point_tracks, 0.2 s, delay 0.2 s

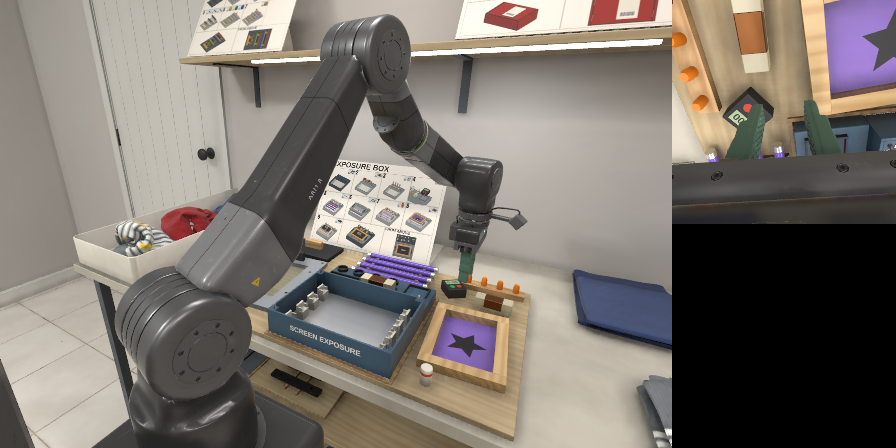R 297 112 818, -1 94 34, -52 29 -80, 36. Base. Camera 1286, 0 -94 -34
0: (472.4, 222.5, 0.777)
1: (467.7, 267.1, 0.841)
2: (461.9, 276.9, 0.796)
base: (0.000, 0.000, 0.000)

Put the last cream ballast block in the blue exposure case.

0: (502.3, 238.9, 0.780)
1: (495.8, 282.0, 0.844)
2: (491.5, 292.7, 0.799)
base: (0.000, 0.000, -0.001)
